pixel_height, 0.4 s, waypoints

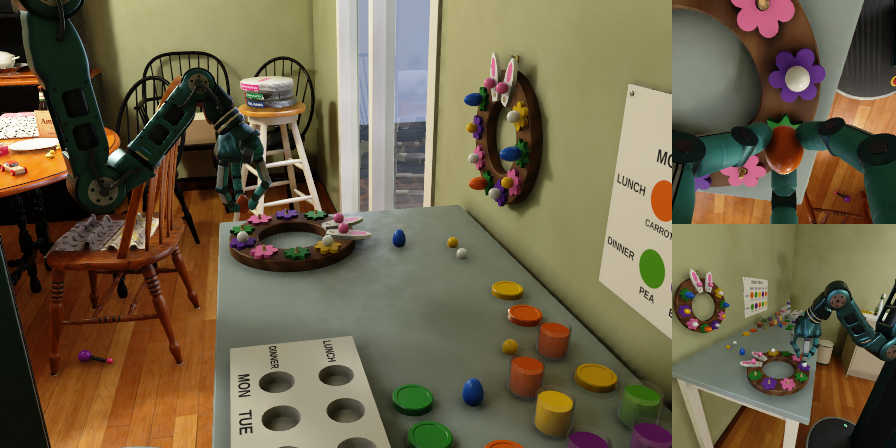R -198 421 1187, 0 100 -1, -98 0 18, 20, tips 0 -18 151, 16 9 152, -16 9 152. Base. Camera 521, -1 37 93, 100 2 0

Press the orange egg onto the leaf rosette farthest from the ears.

R240204084501490500485t500526484i467481474m533482475 B500500500
